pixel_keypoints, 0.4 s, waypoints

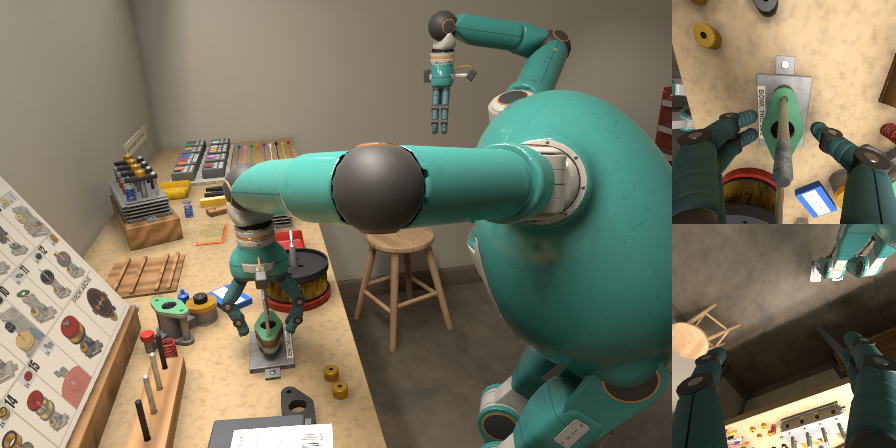R 275 -265 1405, 7 93 37, -26 38 -89, 126, tips 0 -75 146, 12 74 147, -12 74 147. L -112 162 881, 7 93 37, -99 11 -10, 58, tips 0 39 146, 12 -37 146, -12 -37 147. Base. Camera 1374, -6 -93 -37

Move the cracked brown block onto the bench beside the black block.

R605276500 L422549500412652501450644499t500488500i500512500m500512500 B500500500
